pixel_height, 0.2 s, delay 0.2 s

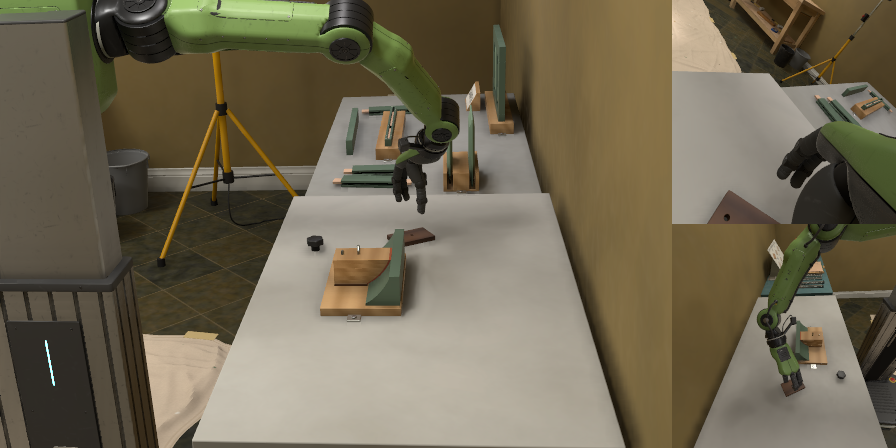R 120 685 1827, 0 100 0, -39 0 92, 66, tips 15 6 124, 24 87 125, 6 87 125, -10 40 66. Base. Camera 771, -2 37 93, 100 5 0

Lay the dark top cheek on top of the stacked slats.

R411224034500501499500t500500500i500500500m500500500r500500499 B500500500
